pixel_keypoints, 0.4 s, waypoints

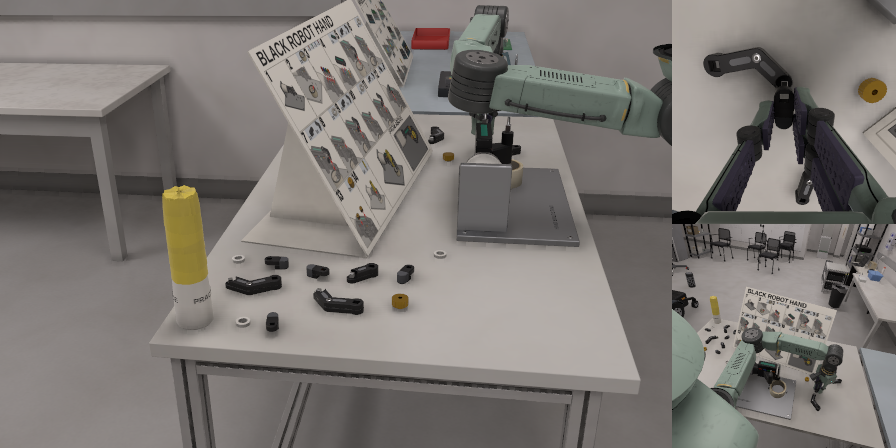R 347 -223 1742, 2 90 43, -92 18 -34, 17. Base. Camera 609, -2 -90 -43

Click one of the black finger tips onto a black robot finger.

R649284501650358499642360502 B500500500
